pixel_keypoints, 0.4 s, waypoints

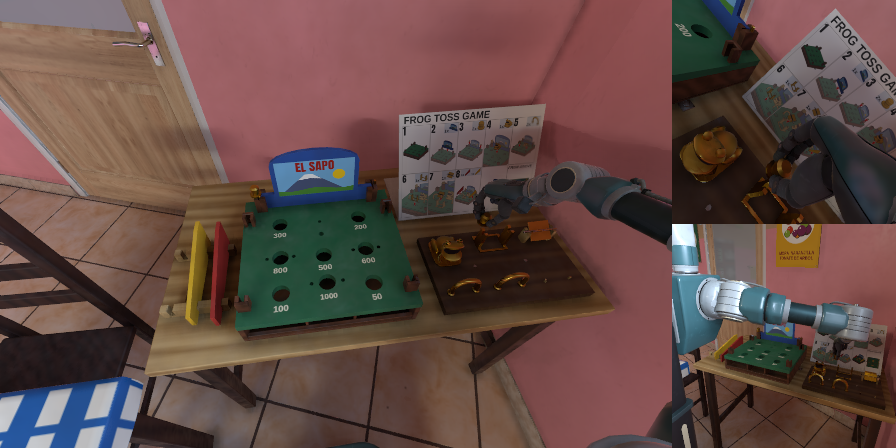R 371 -15 739, 0 64 77, -46 -68 57, 15, tips 16 31 124, 23 61 125, 6 61 125, -10 43 56, -22 42 51. Base. Head -8 50. Camera 671, 0 -64 -77

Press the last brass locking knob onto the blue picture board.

R609390519598452523592445511t500511497i499495499m501494498r499500500l501499501 B500500500
